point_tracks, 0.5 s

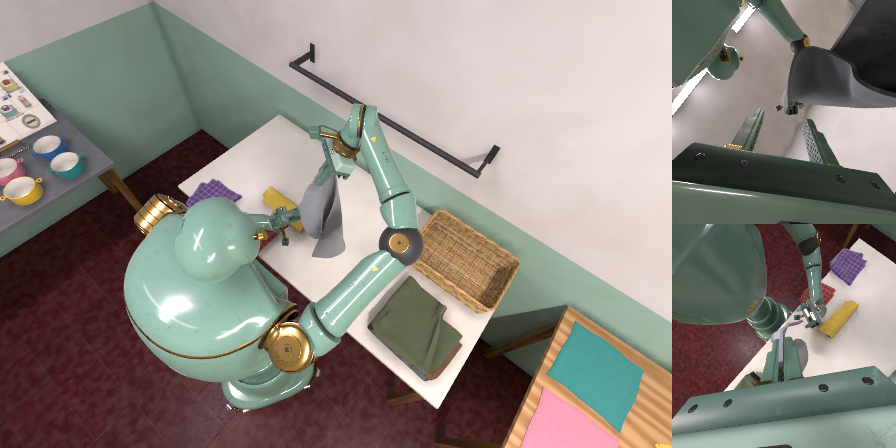R -43 -120 891, -51 53 68, -24 -84 48, 3. L -152 -30 1125, 39 -11 -91, 85 -35 41, 55. Base. Camera 1288, 6 -51 -86
0: (342.1, 148.2, 0.809)
1: (319.9, 181.9, 0.885)
2: (318.0, 175.2, 0.896)
10: (281.9, 218.7, 1.235)
11: (300.2, 210.7, 1.140)
12: (280.5, 218.0, 1.110)
base: (0.000, 0.000, 0.000)

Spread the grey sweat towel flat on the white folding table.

0: (340.8, 145.0, 0.814)
1: (320.7, 181.3, 0.887)
2: (317.7, 175.5, 0.896)
10: (285.0, 220.6, 1.221)
11: (303.0, 212.1, 1.125)
12: (282.5, 218.4, 1.096)
